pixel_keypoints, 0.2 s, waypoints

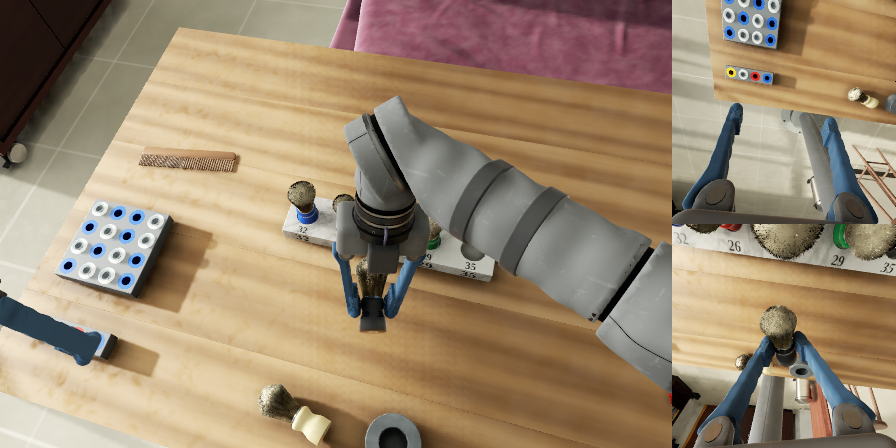R 48 102 665, -2 69 72, 100 2 1, 30. L -322 112 540, 10 47 88, 95 21 -22, 124. Camera 718, -10 -47 -88

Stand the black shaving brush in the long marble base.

R584506465546594472561592481 L124596500
